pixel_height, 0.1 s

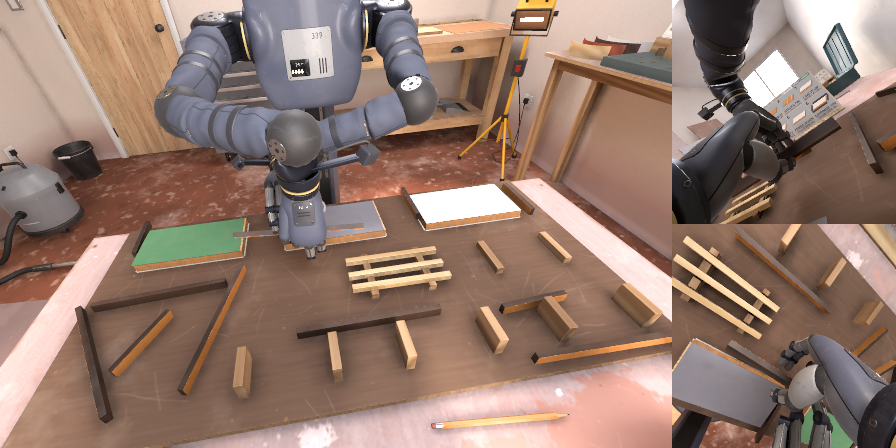R -66 373 451, -10 70 71, 3 71 -70, 34, tips 15 22 124, 23 71 125, 6 71 125, -10 40 66, -22 39 60. L -130 369 457, 10 71 -70, -10 71 70, 13, tips 16 -32 124, 25 -60 125, 7 -60 125, -10 -43 56, -22 -41 51. Base. Camera 482, -4 63 78, 100 6 0

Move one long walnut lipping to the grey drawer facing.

R313228109500500500494t500506500i500495500m500495500r500500499l500500500 L280226113500500500487t503471488i497514495m499514493r500500500l500500500 B500500500
